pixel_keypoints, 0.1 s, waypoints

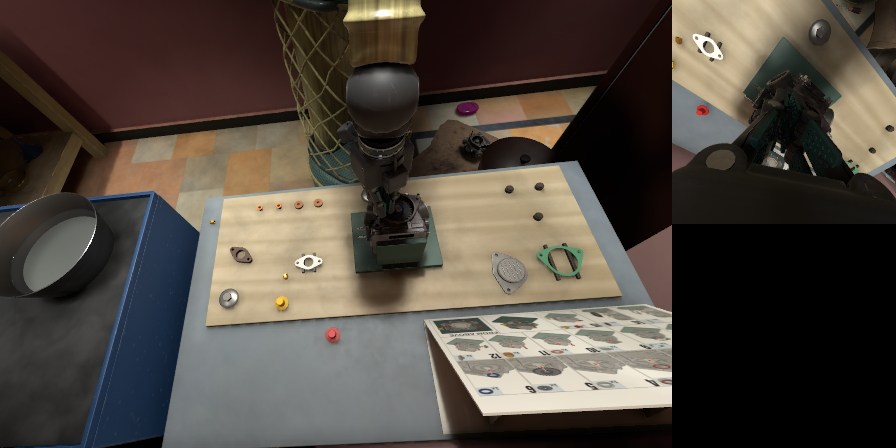R 81 -43 575, 11 47 87, 89 -44 12, 4. Camera 670, -10 -47 -87

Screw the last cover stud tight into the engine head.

R537399504532461511542466497
